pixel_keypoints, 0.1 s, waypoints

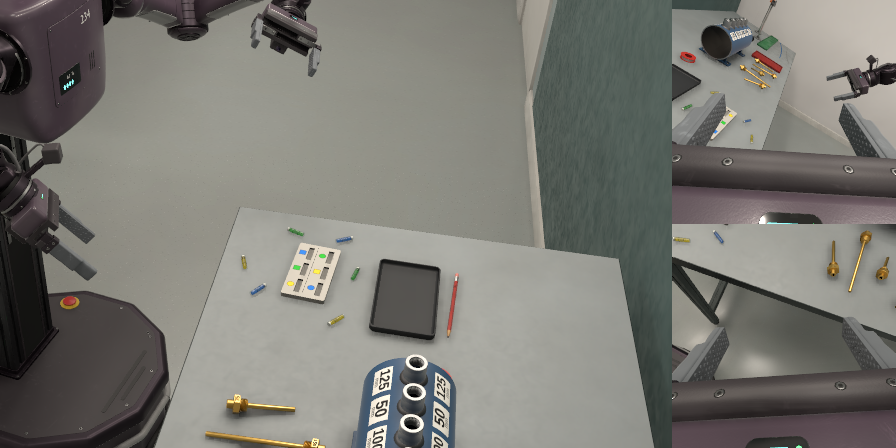R -375 42 1399, 62 62 48, 25 43 -87, 110. L -97 -319 1764, -2 66 -75, -86 -39 -32, 110. Camera 1117, 8 -79 -60

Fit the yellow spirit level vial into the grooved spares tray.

L452201500427231504469263496
